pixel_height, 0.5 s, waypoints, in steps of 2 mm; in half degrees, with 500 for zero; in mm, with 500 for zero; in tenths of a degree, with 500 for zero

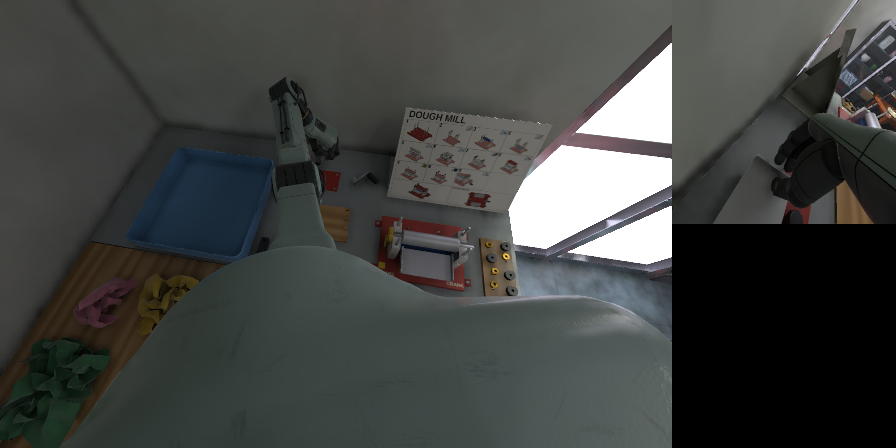R -48 729 664, -11 99 1, 98 11 -14, 18, tips 19 38 148, 30 75 150, 8 75 150, -13 48 79. Base. Camera 1599, 0 89 45, 100 0 0

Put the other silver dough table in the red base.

R322152435500500500491t501504500i500496500m500494500r500500500 B500500500
